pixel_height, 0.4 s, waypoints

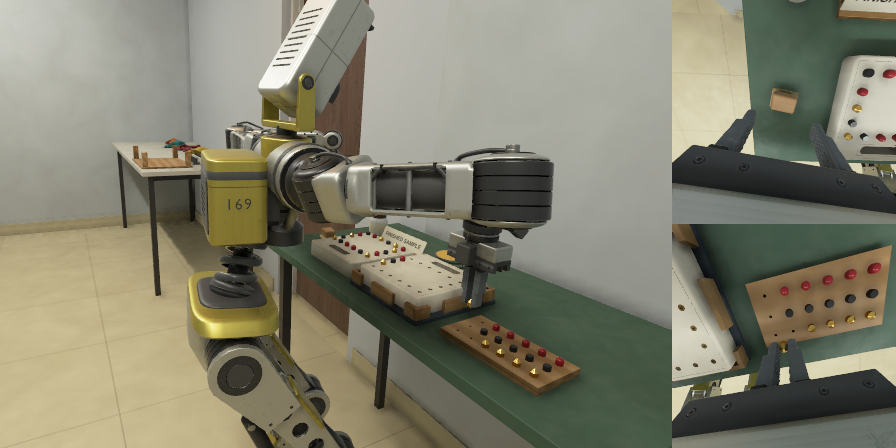R 278 348 773, -1 100 0, 52 0 -86, 12. L -4 320 1403, 0 100 0, 35 0 -94, 76. Base. Camera 429, 1 27 96, 100 -5 0

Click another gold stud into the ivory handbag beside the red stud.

R437263091500500500488 L329203109500500500500 B500500500
